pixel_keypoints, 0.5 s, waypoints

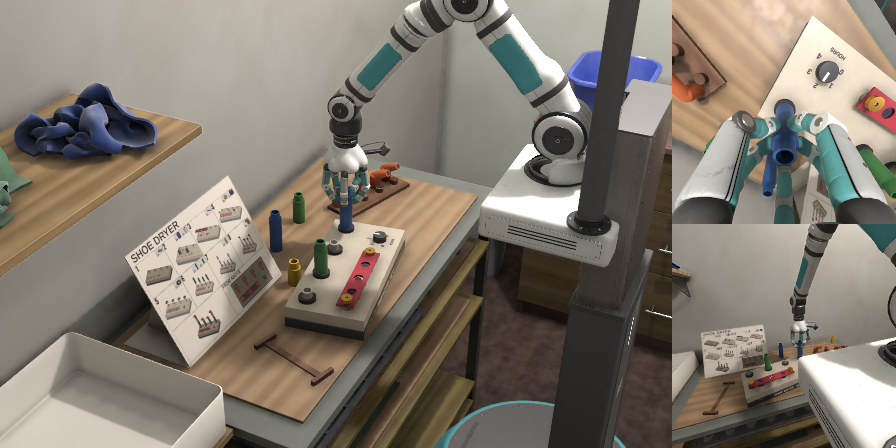R 24 -67 2391, 1 84 53, -64 41 -64, 25, tips 0 -21 146, 20 -7 147, 11 18 145, -11 16 146, -19 -4 146. Base. Camera 1370, 0 -85 -53

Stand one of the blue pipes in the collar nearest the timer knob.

R509392499516450500502463498t500494499i505499499m503504500r497504500l495499500
